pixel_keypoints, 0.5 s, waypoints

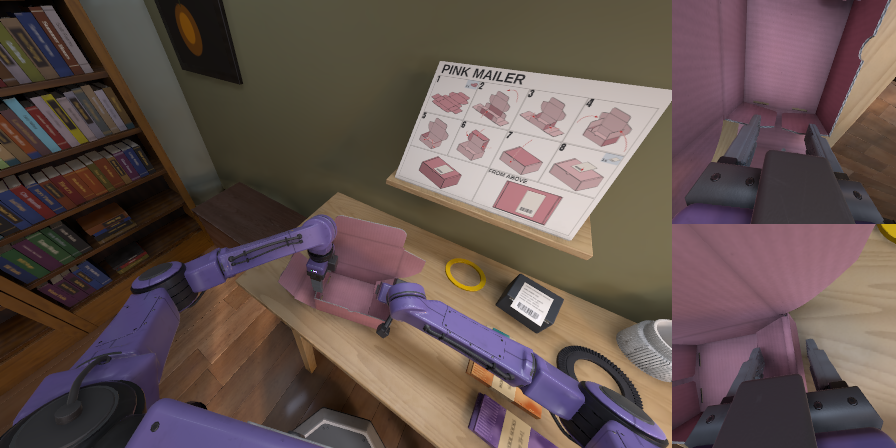R 164 212 702, 5 20 98, 94 32 -11, 61. L -42 167 713, 0 71 71, -32 67 -67, 64. Base. Camera 707, 0 -70 -71

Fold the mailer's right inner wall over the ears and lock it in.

R558615532546605525563613522 L484546509481598509490565508 B500500500
